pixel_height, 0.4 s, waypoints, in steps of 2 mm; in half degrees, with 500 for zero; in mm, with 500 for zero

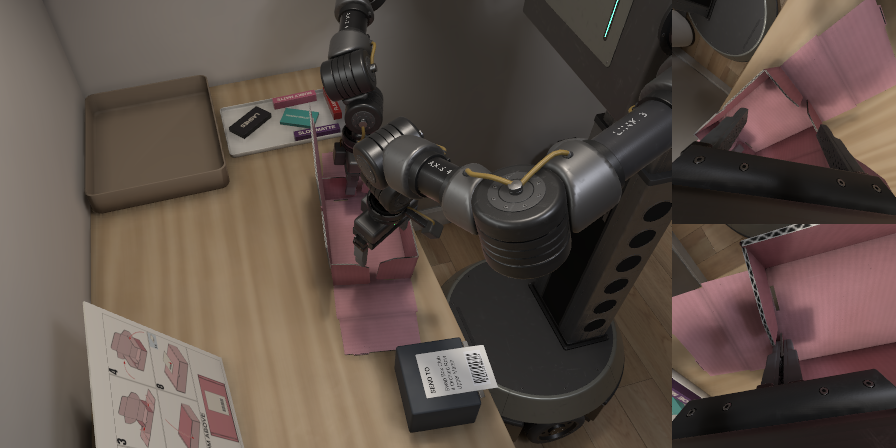R 2 933 905, -14 99 -2, 9 -1 -100, 2. L 57 860 698, -3 98 22, -72 13 -68, 96. Camera 1770, -2 76 65, 100 3 0

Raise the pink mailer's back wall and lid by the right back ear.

R350188417500500498501 L386259456499464492505
